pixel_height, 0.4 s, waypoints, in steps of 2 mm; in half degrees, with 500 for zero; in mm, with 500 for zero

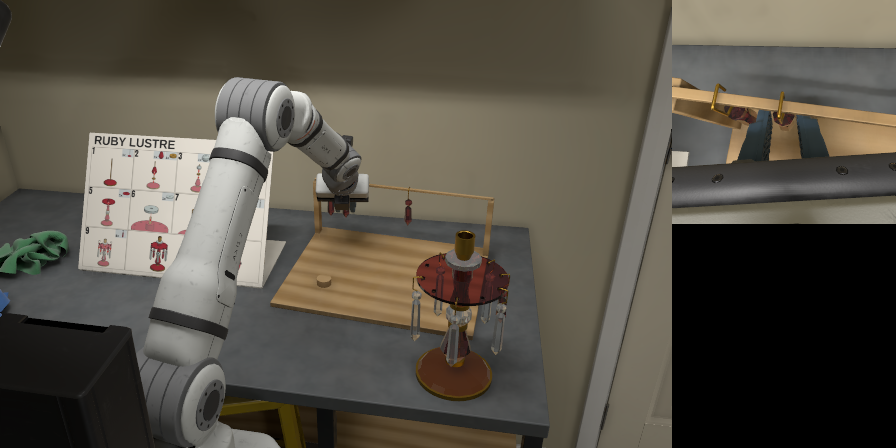R 8 699 1337, 5 79 61, 100 -1 -8, 23. Camera 1607, -1 49 87, 100 2 0

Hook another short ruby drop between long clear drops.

R345205454500500501479
